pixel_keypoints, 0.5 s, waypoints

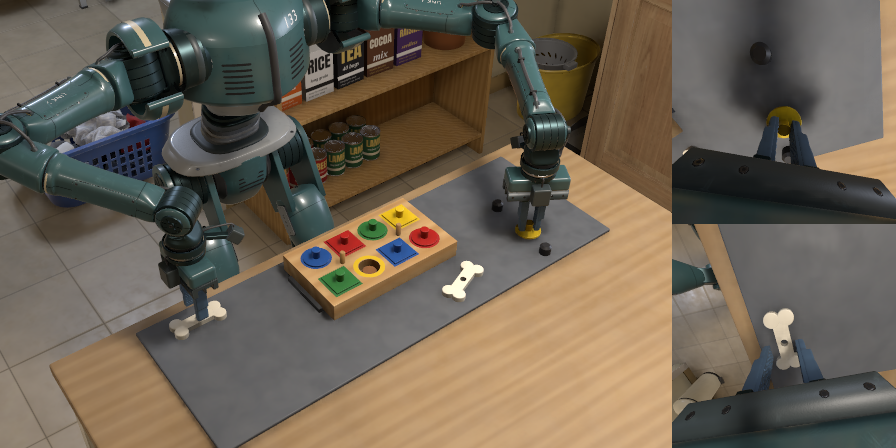R -239 139 1423, 2 76 65, 59 52 -62, 33. L 367 -2 1592, 2 76 65, 100 -4 2, 17. Base. Camera 1073, -2 -76 -65

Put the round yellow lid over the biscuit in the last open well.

R350543500 L694403483692480484679481484 B500500500
